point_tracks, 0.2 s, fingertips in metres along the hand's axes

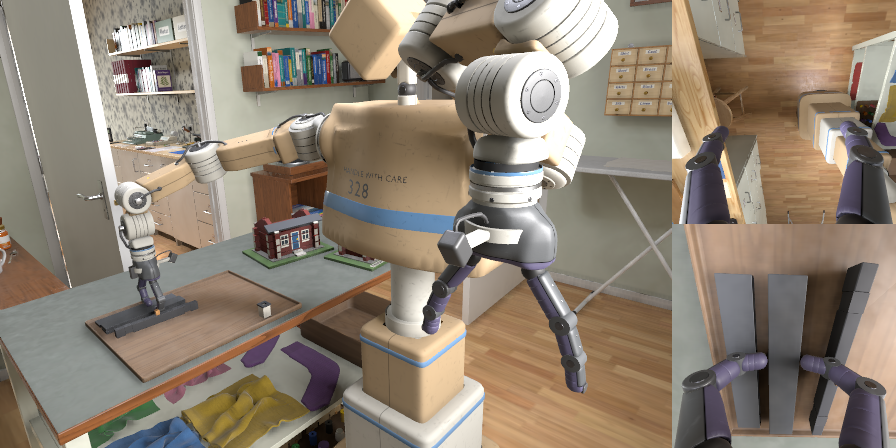R -483 226 1232, 6 95 29, 70 17 -69, 34, tips 0 -26 131, 0 25 130. L 155 119 452, 5 95 30, -71 -17 68, 126, tips 0 75 146, 0 -74 147. Base. Camera 575, -5 -95 -30
0: (144.8, 266.4, 1.197)
1: (148.5, 305.4, 1.251)
2: (157.2, 311.6, 1.213)
3 thumb: (0.000, -0.026, 0.131)
4 index: (0.000, 0.025, 0.130)
10: (501.1, 227.8, 0.416)
11: (430.9, 321.1, 0.502)
12: (574.3, 375.0, 0.402)
13 thumb: (0.000, 0.075, 0.146)
14 index: (0.000, -0.074, 0.147)
base: (0.000, 0.000, 0.000)

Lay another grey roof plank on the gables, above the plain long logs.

0: (144.9, 266.7, 1.197)
1: (149.2, 306.2, 1.248)
2: (156.4, 311.3, 1.217)
3 thumb: (0.000, -0.021, 0.130)
4 index: (0.000, 0.020, 0.131)
10: (501.0, 227.6, 0.416)
11: (430.8, 320.9, 0.502)
12: (574.2, 374.7, 0.402)
